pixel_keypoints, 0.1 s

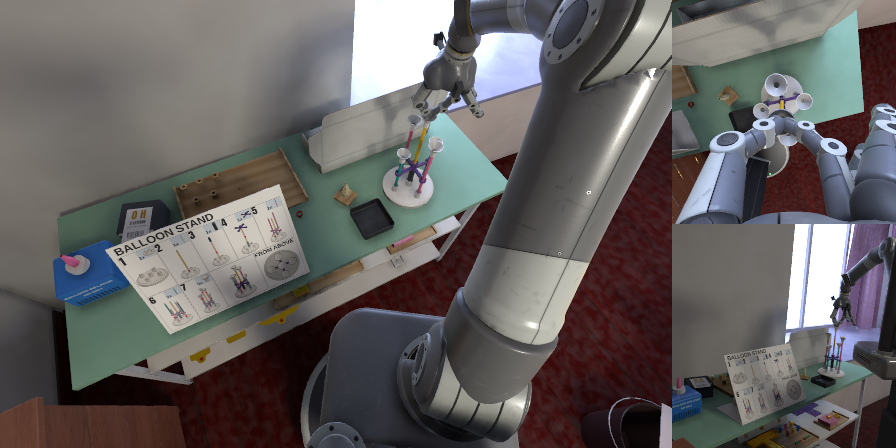R 251 -296 849, -2 33 94, 99 -14 7, 0, tips 0 -11 175, 30 116 164, 0 6 177, -30 116 165. Camera 938, 0 -49 -87

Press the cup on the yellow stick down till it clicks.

R608285518590337515597335515t500525486i500494504m500461475r500497502
